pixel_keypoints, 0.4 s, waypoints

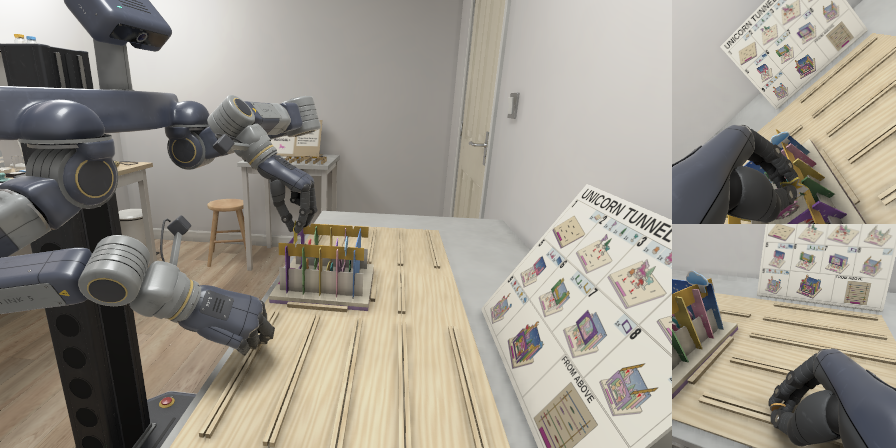R -133 176 646, 13 62 77, 98 2 -18, 0, tips 15 39 124, 24 52 125, 6 52 125, -10 43 56, -22 42 51. L -79 3 782, 6 95 29, -98 0 21, 0, tips 14 -40 124, 23 -53 125, 7 -52 125, -10 -43 55, -22 -42 50. Base. Camera 1197, 1 -96 -29

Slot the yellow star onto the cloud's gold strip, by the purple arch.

R393608500t501510497i499495498m500495497r500499501l500500500 L453411501452501502465502500t499489496i499505498m499506497r500500500l500500500
